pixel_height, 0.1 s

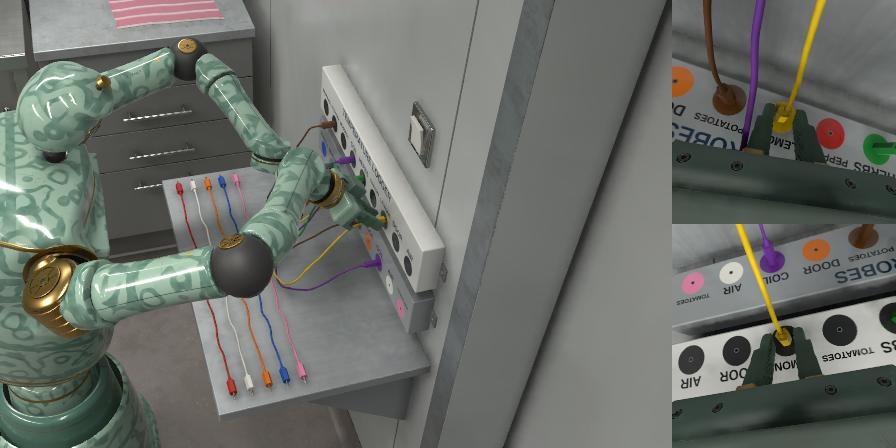R 128 1052 1131, 69 69 22, -30 0 95, 22. L 70 1173 1316, 72 68 13, -30 13 95, 22. Base. Camera 1269, 4 69 73, 100 -5 0

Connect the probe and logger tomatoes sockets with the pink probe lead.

R367215227500503500500 L334196107500496500500 B500500500
